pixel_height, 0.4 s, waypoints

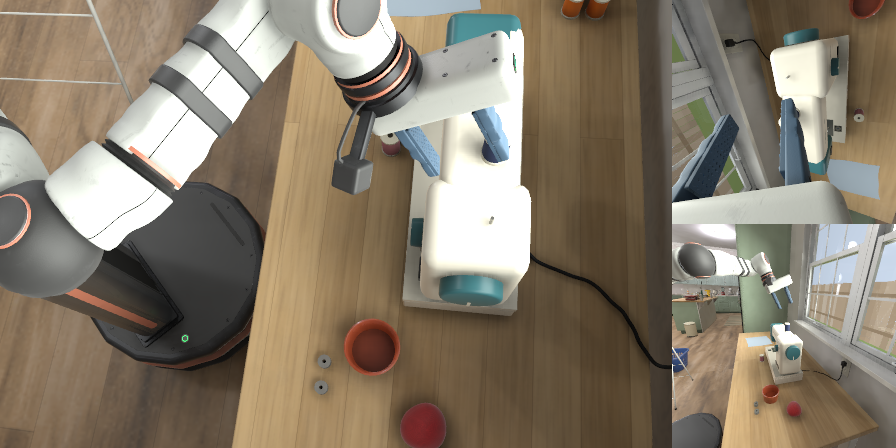R 32 557 253, 39 90 -21, -92 39 -1, 56. Camera 1000, -11 94 32, 99 12 0

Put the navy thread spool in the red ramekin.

R445150392468463495500
